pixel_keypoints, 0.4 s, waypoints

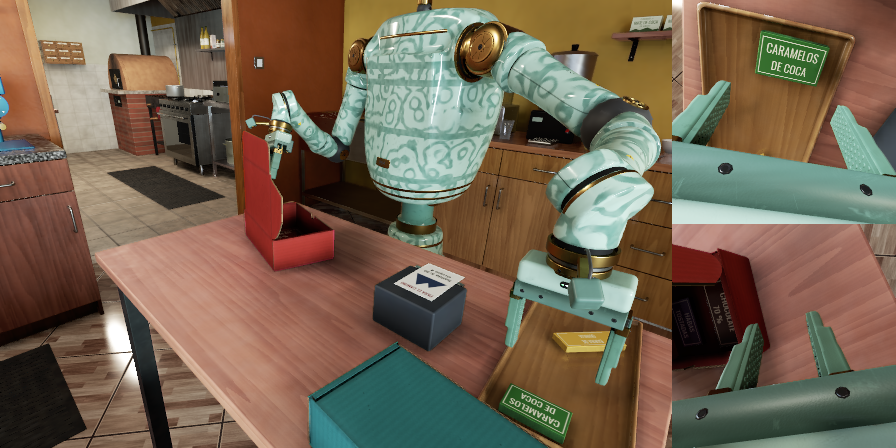R -193 -144 1102, -21 98 -1, -46 -9 88, 40. L 275 161 472, 0 93 37, -76 -24 61, 91. Base. Camera 414, 2 -93 -37

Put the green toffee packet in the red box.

R442366500 L716651530653736524747801529 B500500500
